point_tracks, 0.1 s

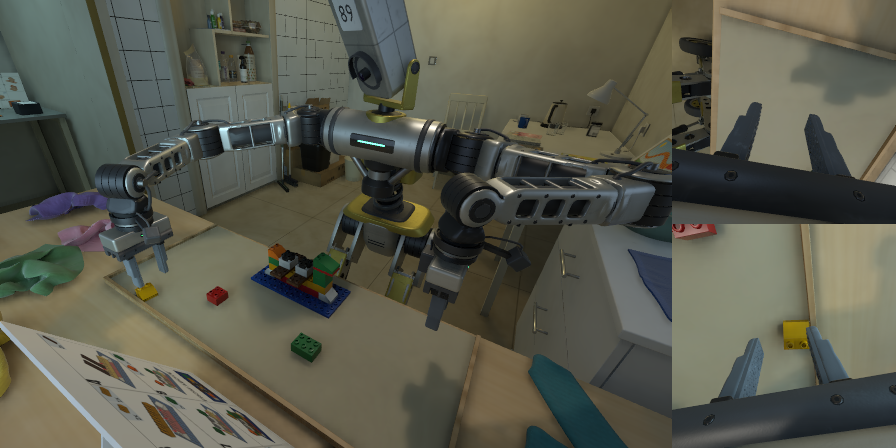R -394 106 646, -5 87 49, -47 41 -78, 45. L 172 149 516, -5 87 49, -52 40 -76, 46. Base. Camera 493, 5 -87 -49
0: (134.4, 223.5, 0.588)
1: (163.8, 264.7, 0.672)
2: (134.8, 281.3, 0.621)
10: (453.2, 252.3, 0.458)
11: (431.0, 322.9, 0.491)
12: (441.3, 299.1, 0.541)
base: (0.000, 0.000, 0.000)

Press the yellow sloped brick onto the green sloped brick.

0: (124.8, 225.7, 0.589)
1: (156.6, 267.4, 0.670)
2: (124.4, 282.4, 0.623)
10: (453.3, 252.4, 0.458)
11: (431.1, 323.0, 0.491)
12: (441.4, 299.2, 0.541)
